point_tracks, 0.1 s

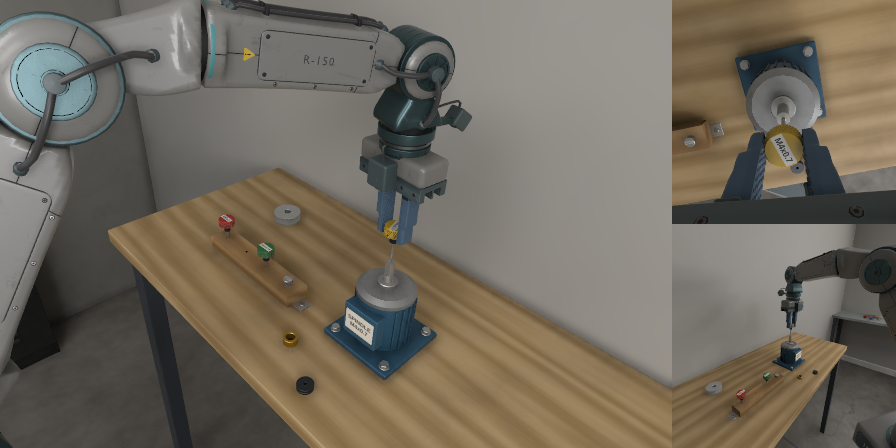R 81 6 666, -3 83 55, 61 46 -65, 28. Base. Camera 1437, 5 -83 -55
0: (403.3, 147.0, 0.600)
1: (382.0, 219.6, 0.682)
2: (406.0, 235.6, 0.651)
base: (0.000, 0.000, 0.000)

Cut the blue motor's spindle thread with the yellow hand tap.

0: (402.5, 146.8, 0.600)
1: (373.6, 219.4, 0.682)
2: (413.5, 235.0, 0.653)
